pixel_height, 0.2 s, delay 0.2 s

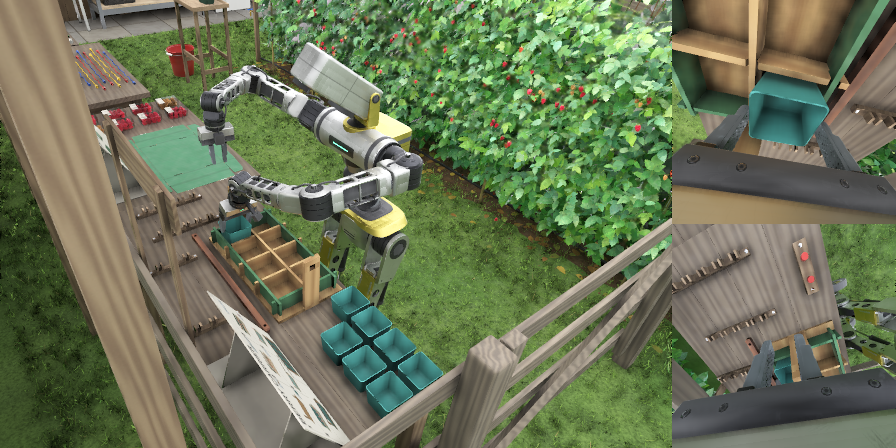R -367 862 1456, 0 100 0, 89 0 46, 28. L -294 1001 1280, -21 94 27, -80 0 -60, 84. Base. Camera 1105, 2 61 79, 100 -4 0

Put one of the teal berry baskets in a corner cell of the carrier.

R218158242 L235228079500500500498
